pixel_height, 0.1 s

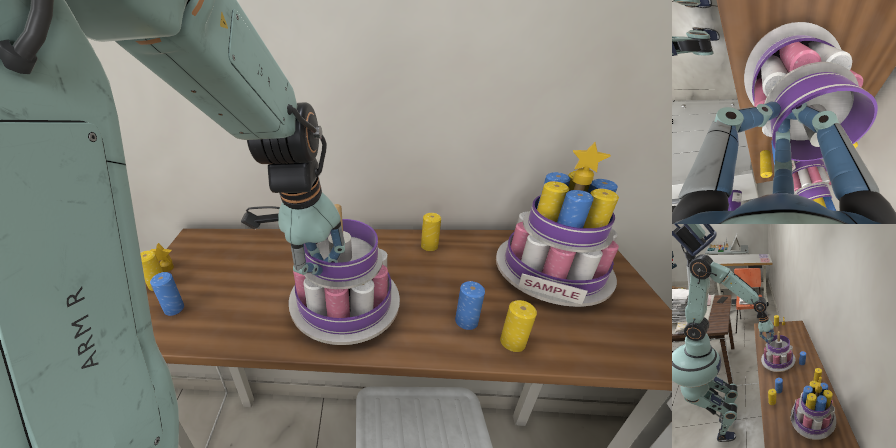R -52 396 483, 9 98 17, 52 -20 83, 0, tips 0 -13 145, 5 1 146, -5 1 146. Base. Camera 559, -4 55 84, 100 7 0

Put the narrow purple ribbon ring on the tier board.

R321264159500500500507t500512493i480490486m521490485 B500500500
